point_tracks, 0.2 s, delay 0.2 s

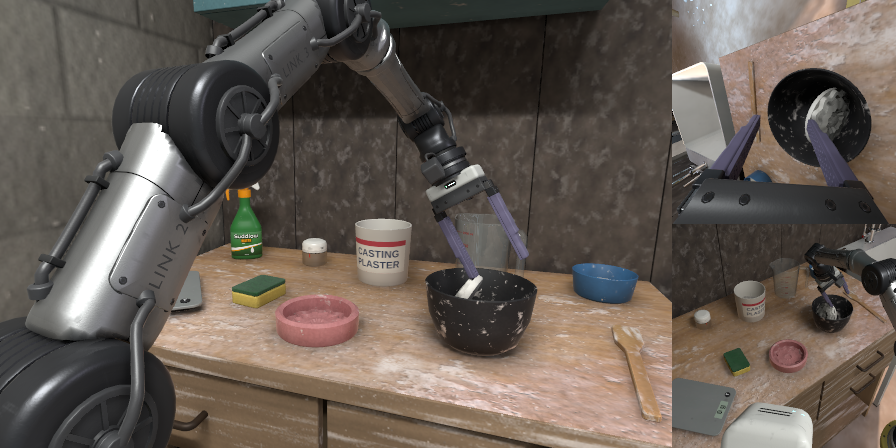R 233 53 629, 43 89 -11, -72 42 56, 67. Camera 1161, 0 -98 -20
0: (456.0, 186.9, 0.642)
1: (522.7, 248.1, 0.604)
2: (467.5, 270.0, 0.653)

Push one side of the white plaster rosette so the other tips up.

0: (420.5, 190.3, 0.673)
1: (492.0, 236.8, 0.625)
2: (445.9, 268.0, 0.672)
